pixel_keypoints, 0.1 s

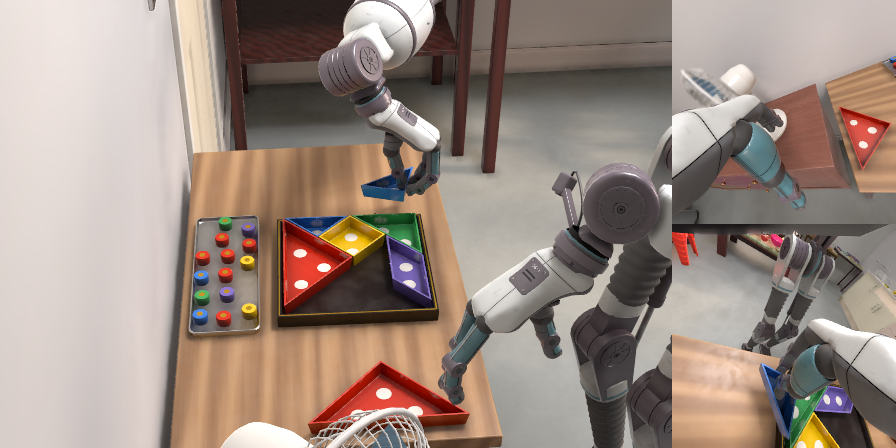R 131 -79 1831, -5 78 62, 96 21 -18, 0, tips 22 48 152, 29 65 154, 6 67 154. L 202 170 1231, 1 79 61, 91 -26 31, 119, tips 21 13 152, 30 -130 154, 6 -130 154. Base. Camera 1132, -1 -79 -61

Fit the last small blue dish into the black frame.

R571359487559439489572447486t503521492i499486494m501494497 L673596500t500500500 B500500500
